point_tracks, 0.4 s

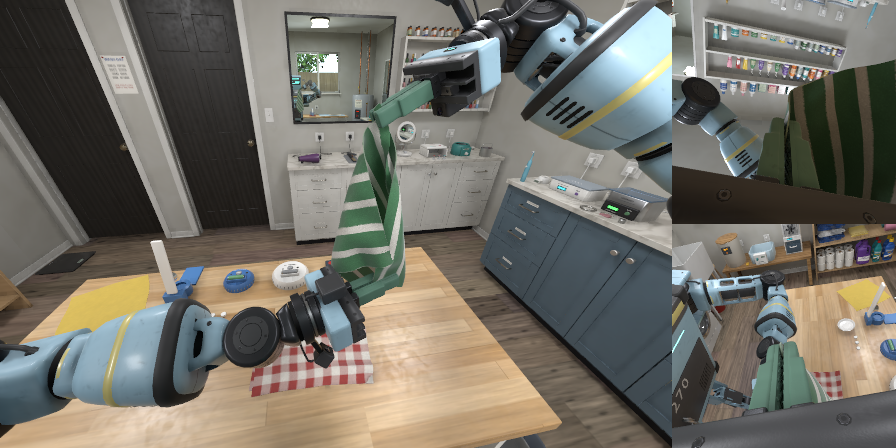R 59 -136 297, -84 54 -3, -32 -46 83, 3. L 83 87 373, 91 -32 28, -40 -47 79, 3. Base. Head -10 30. Camera 1417, 0 -87 -50
0: (461.1, 64.6, 0.300)
1: (386.3, 115.1, 0.287)
2: (377.5, 113.5, 0.306)
10: (317.2, 309.6, 0.340)
11: (383.7, 273.4, 0.382)
12: (391.9, 282.7, 0.365)
base: (0.000, 0.000, 0.000)
head: (-0.174, 0.524)

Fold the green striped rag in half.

0: (461.4, 54.6, 0.290)
1: (385.6, 112.3, 0.282)
2: (378.2, 114.5, 0.305)
10: (309.2, 306.8, 0.333)
11: (377.8, 272.2, 0.378)
12: (386.4, 282.3, 0.359)
